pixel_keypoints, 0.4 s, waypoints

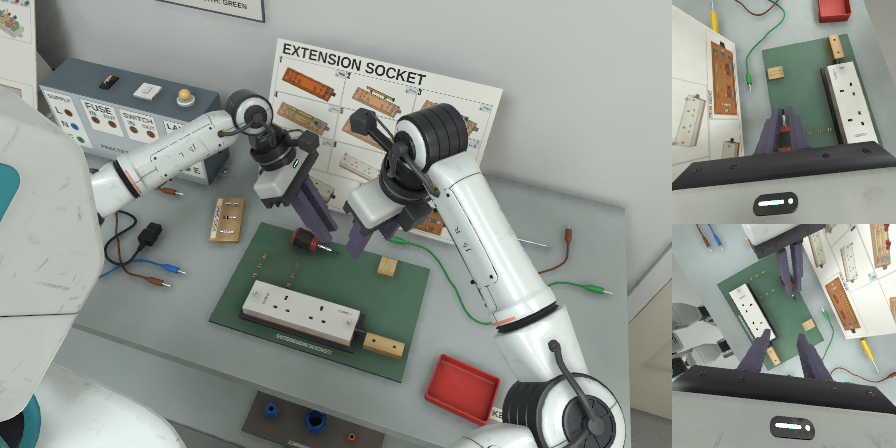R 51 23 781, -18 43 88, 82 -43 38, 50. L -17 12 948, 45 70 55, -35 71 -61, 16. Camera 821, 3 -63 -78

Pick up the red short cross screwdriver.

R573436511530530488546479507 L459440512488523512495502511
